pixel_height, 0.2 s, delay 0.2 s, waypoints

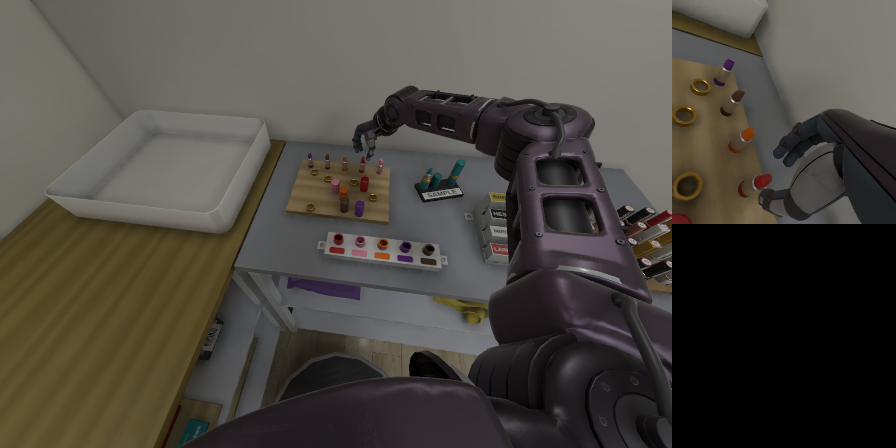R 79 440 567, 0 100 0, -53 0 85, 31, tips 13 18 104, 20 61 106, 5 61 105, -8 34 55, -18 33 50. Head -14 54. Camera 525, 0 81 58, 100 0 0

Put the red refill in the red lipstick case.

R363154075500499500493t500506499i500496499m500497499r500500500l500500499
